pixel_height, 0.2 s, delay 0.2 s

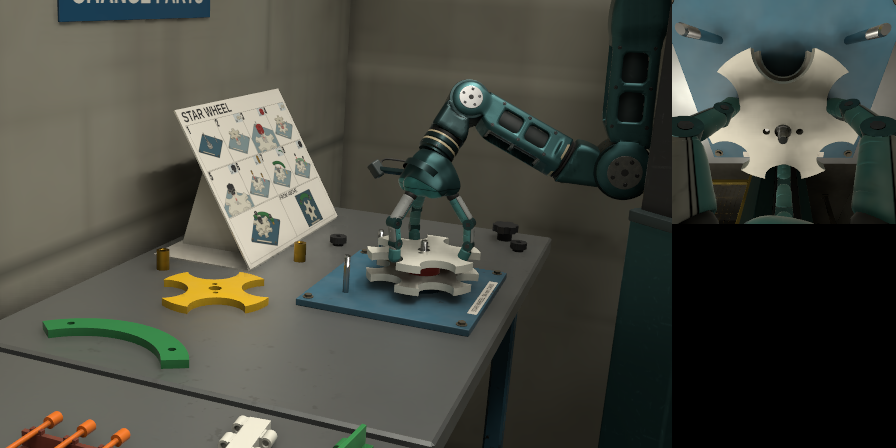R 164 406 1377, 0 100 0, 78 0 63, 110, tips 0 -64 153, 53 31 152, -55 32 153. Base. Camera 485, 1 26 97, 100 -5 0

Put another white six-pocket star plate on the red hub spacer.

R423247079500500500513t500492500i507504500m493504500 B500500500
